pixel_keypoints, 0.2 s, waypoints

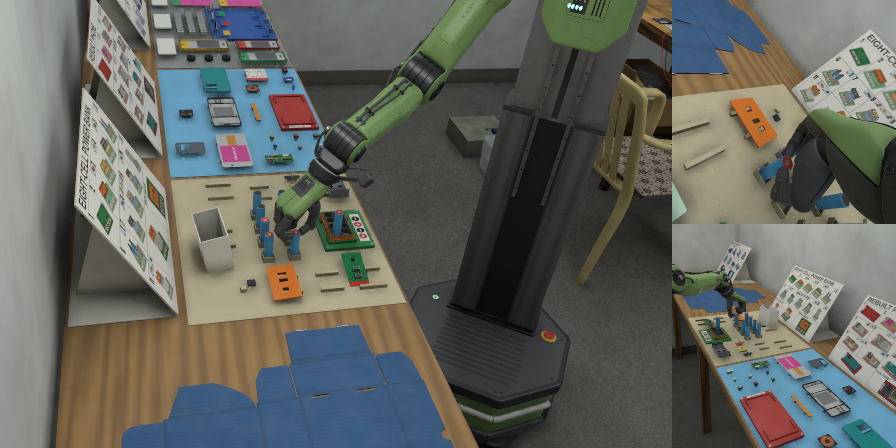R -86 27 1431, -16 74 65, -78 31 -55, 7, tips 18 31 106, 18 61 108, 7 43 74, -10 40 66. Base. Camera 922, 10 -80 -59

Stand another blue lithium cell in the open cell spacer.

R465448498462513497454518499t500504497i501493497m500500497r500500497 B500500500
